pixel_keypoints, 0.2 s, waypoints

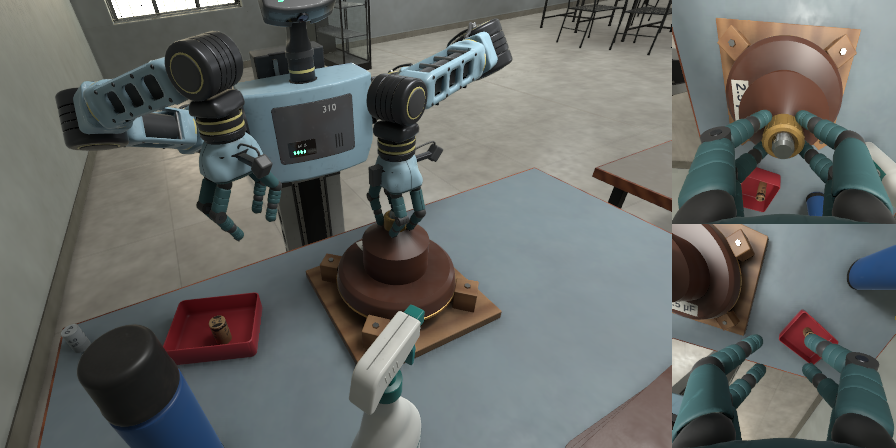R -136 -9 570, 9 81 58, -71 46 -54, 42, tips 19 -29 131, 19 29 131, -19 29 131, -19 -29 131. L 108 -5 675, 9 80 59, 46 49 -74, 23, tips 18 19 131, 19 -20 131, -19 -21 131, -19 20 131. Base. Camera 1459, -9 -81 -58

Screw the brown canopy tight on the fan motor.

R391381500426477498395503503i500500500m500500500r500500500 L559405500564502502552487497t500499500i500501500m500500501r500499500 B500500500
